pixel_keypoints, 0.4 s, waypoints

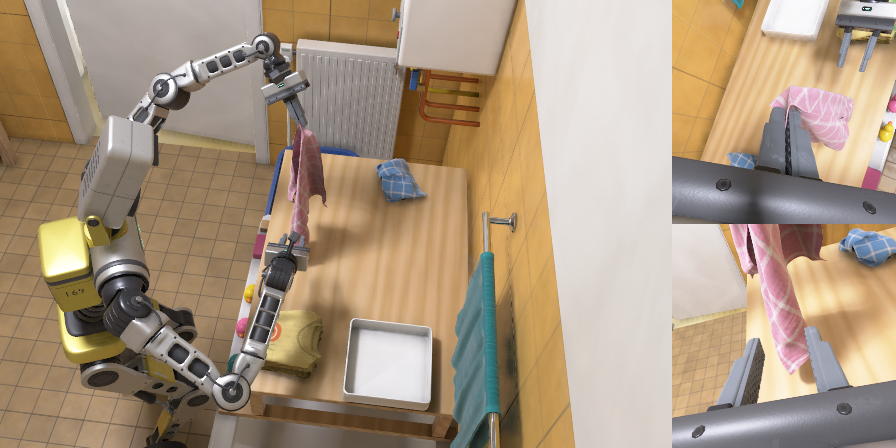R -115 43 1846, 12 -45 89, 99 14 -6, 38. L -89 -262 1743, 41 87 26, -89 31 34, 2. Base. Camera 2484, 4 -62 -78

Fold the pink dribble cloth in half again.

R447565498445527496465531496 L444277499462343492467340493 B500500500
